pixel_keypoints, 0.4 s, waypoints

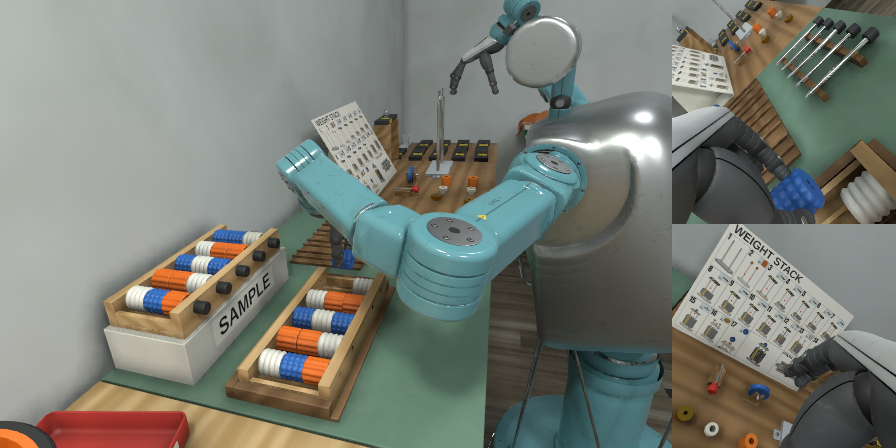R 379 -369 1195, 7 93 37, -80 -18 58, 96, tips 15 -12 123, 21 106 124, 4 106 125. L 14 58 815, 6 92 38, -33 38 -86, 17, tips 15 -26 124, 15 -71 125, 7 -45 63. Base. Camera 447, -7 -93 -37

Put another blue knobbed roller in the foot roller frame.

R638229501 L501462484503557492507549477t502481494i502518495m500500500 B500500500
